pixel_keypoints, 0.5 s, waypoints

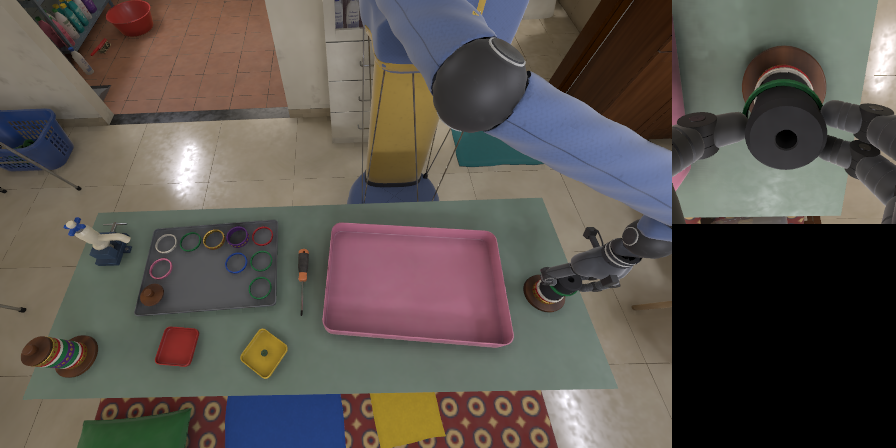R 602 153 807, 5 48 88, 100 2 -7, 52, tips 0 -38 164, 15 37 165, -15 37 165. Base. Camera 914, -4 -48 -88

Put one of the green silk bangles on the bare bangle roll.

R743573562704594554726595555t500502499i500498499m500499499 B500501500
